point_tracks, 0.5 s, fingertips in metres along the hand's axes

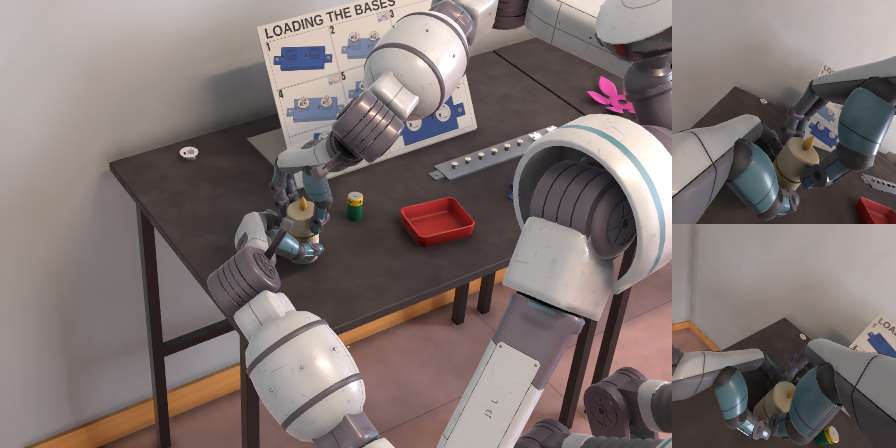R -55 -16 1859, -3 78 62, -70 -46 55, 44, tips 23 25 153, 30 91 155, 5 89 154. L -60 27 1890, 64 7 76, 65 48 -59, 47, tips 22 -25 153, 30 -91 154, 6 -93 154. Camera 1214, 4 -79 -61
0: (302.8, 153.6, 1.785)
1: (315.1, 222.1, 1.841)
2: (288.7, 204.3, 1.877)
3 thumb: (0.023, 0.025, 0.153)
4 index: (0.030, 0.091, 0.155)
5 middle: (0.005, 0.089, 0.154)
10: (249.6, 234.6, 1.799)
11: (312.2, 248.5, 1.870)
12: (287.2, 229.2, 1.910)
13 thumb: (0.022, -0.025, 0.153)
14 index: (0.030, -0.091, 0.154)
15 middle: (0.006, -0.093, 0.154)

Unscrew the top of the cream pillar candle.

0: (305.0, 153.7, 1.784)
1: (319.6, 212.3, 1.862)
2: (288.5, 214.8, 1.854)
4 index: (0.030, 0.090, 0.155)
5 middle: (0.005, 0.089, 0.155)
10: (249.3, 234.0, 1.800)
11: (309.2, 246.1, 1.875)
12: (290.0, 231.1, 1.906)
13 thumb: (0.024, -0.053, 0.146)
14 index: (0.030, -0.074, 0.151)
15 middle: (0.006, -0.085, 0.152)
